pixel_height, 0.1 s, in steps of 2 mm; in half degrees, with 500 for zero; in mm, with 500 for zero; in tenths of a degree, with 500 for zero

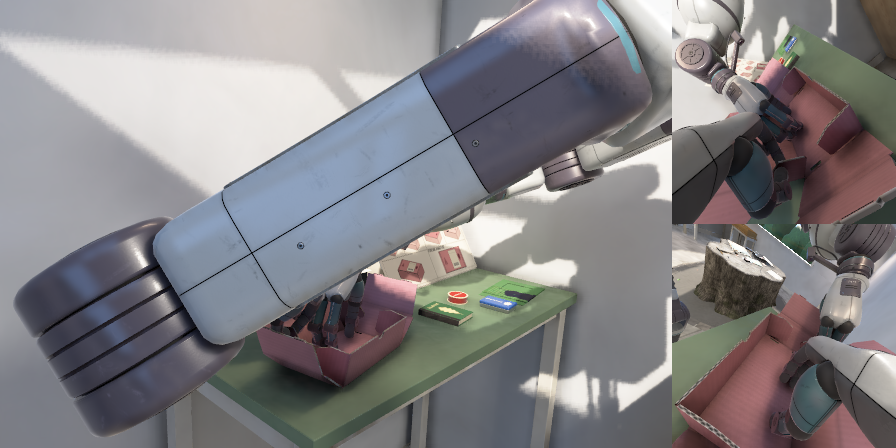R 20 441 991, 1 100 2, -56 2 -83, 51, tips 21 22 153, 30 93 155, 6 94 154. L -83 408 908, -33 92 20, -53 0 -85, 0, tips 23 -47 133, 28 -65 136, 9 -56 79. Base. Camera 1267, 1 21 98, 100 -3 0

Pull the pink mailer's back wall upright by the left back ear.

R340336411500499499499t500500500i500500500m500500500 L285337427500499498500t504481488i505522483m500500500
